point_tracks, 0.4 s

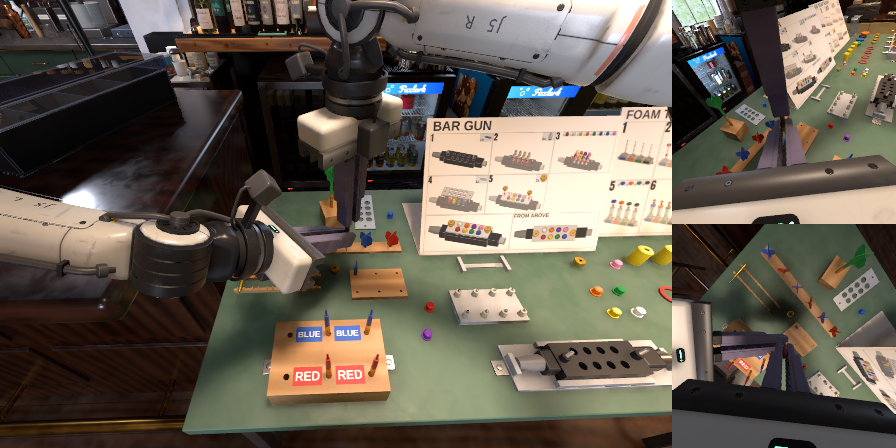R 19 -15 428, 0 72 69, 76 -45 47, 6. L 13 21 456, 64 -3 77, 67 52 -53, 7. Base. Camera 1351, 0 -72 -69
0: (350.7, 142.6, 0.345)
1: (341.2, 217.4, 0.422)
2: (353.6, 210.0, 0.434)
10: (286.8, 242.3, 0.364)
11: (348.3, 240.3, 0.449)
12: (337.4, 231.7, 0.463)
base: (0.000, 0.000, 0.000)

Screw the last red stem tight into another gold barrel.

0: (350.7, 138.9, 0.341)
1: (341.0, 210.8, 0.425)
2: (354.1, 211.7, 0.423)
10: (286.5, 241.9, 0.362)
11: (347.0, 238.6, 0.449)
12: (338.8, 232.1, 0.460)
